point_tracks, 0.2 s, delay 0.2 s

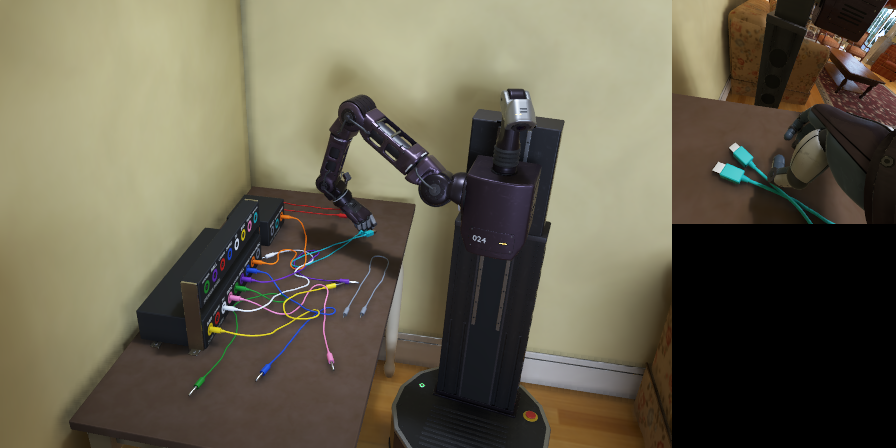R 92 9 2053, 19 67 72, 79 34 -51, 14, tips 14 21 91, 14 58 91, 5 37 62, -8 34 55, -18 33 50. Base. Camera 1054, 1 -88 -48
0: (357.7, 199.8, 1.966)
1: (359.4, 224.1, 2.062)
2: (368.1, 227.7, 2.044)
3: (0.014, 0.021, 0.091)
4: (0.014, 0.058, 0.091)
5: (0.005, 0.037, 0.062)
6: (-0.008, 0.034, 0.055)
7: (-0.018, 0.033, 0.050)
base: (0.000, 0.000, 0.000)

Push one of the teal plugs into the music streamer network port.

0: (361.3, 201.1, 1.989)
1: (363.9, 221.8, 2.091)
2: (371.1, 227.1, 2.072)
3: (0.013, 0.021, 0.091)
6: (-0.008, 0.034, 0.056)
